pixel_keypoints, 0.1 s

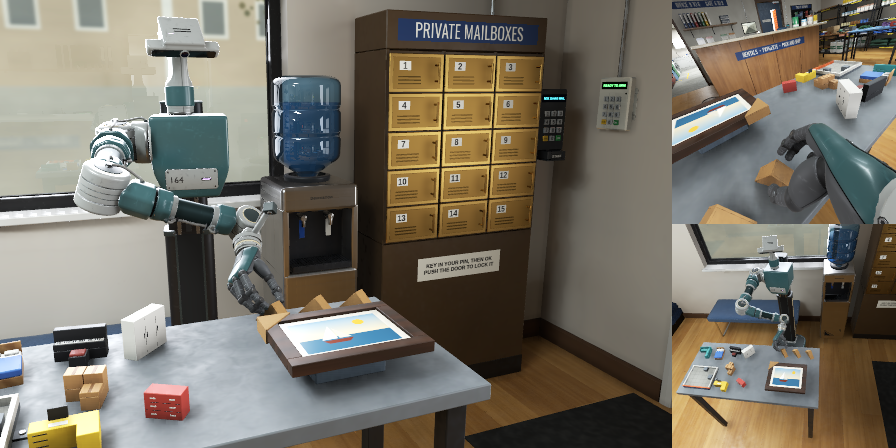R -139 163 1206, 61 77 -21, -53 19 -83, 42, tips 15 18 124, 24 74 125, 6 75 125, -10 41 66, -21 39 60. Base. Camera 479, 0 -97 -23

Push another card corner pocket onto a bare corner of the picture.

R404559500444620497428632502t500504500i500496500m500495500r500500500l500500500
